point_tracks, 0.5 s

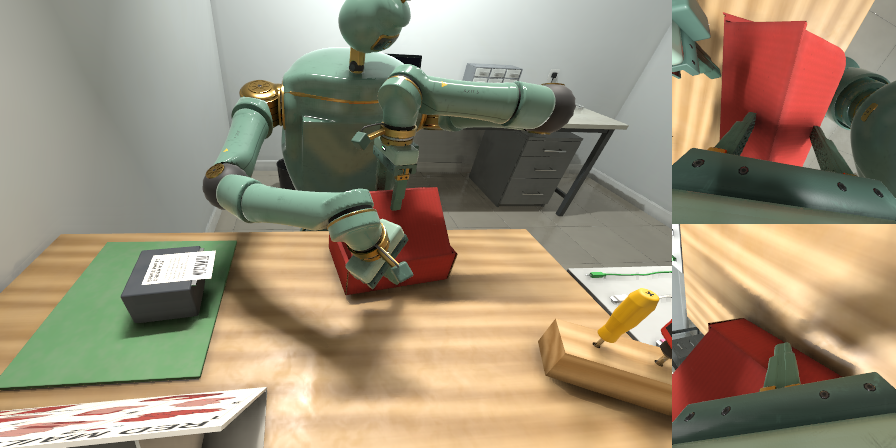R 116 105 604, 45 56 70, -61 76 -22, 0. L 114 -65 667, -4 81 58, -27 -57 78, 76. Base. Camera 498, 5 -81 -59
0: (371.2, 245.0, 0.520)
1: (396.3, 271.7, 0.606)
2: (390.6, 279.8, 0.601)
10: (395.2, 140.0, 0.597)
11: (378.6, 183.1, 0.704)
12: (396.0, 204.6, 0.629)
base: (0.000, 0.000, 0.000)

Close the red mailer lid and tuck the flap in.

0: (370.1, 244.0, 0.523)
1: (395.3, 270.9, 0.608)
2: (389.6, 278.9, 0.604)
10: (391.0, 145.8, 0.619)
11: (379.4, 194.1, 0.709)
12: (395.7, 208.1, 0.634)
